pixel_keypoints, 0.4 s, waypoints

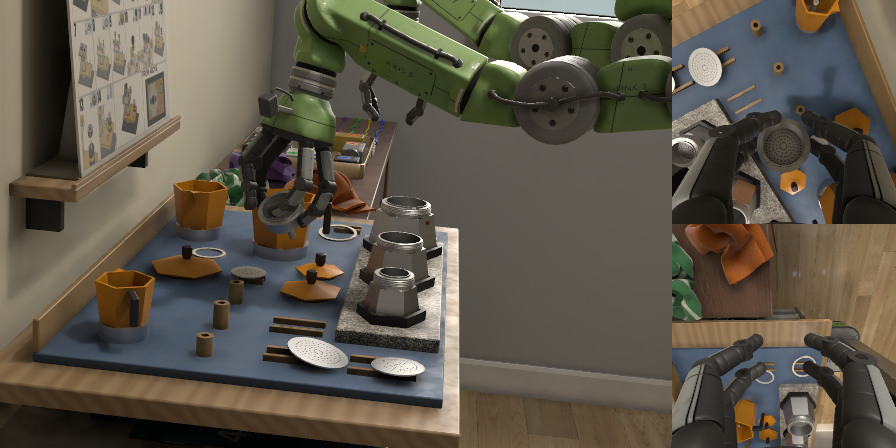R 98 -191 1892, -8 96 26, 99 10 -7, 45, tips 19 -30 147, 18 31 146, -18 30 147, -18 -30 146. L -76 -20 1390, -28 95 9, -80 -29 53, 21, tips 18 26 145, 18 -11 144, -18 -33 146, -18 33 146. Base. Camera 1329, 8 -96 -26

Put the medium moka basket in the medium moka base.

R562230500537332500574337500i500500500m500500500r500500500 L584329569527429540548438540t500500500i500500499m500509498r500491498 B500500500
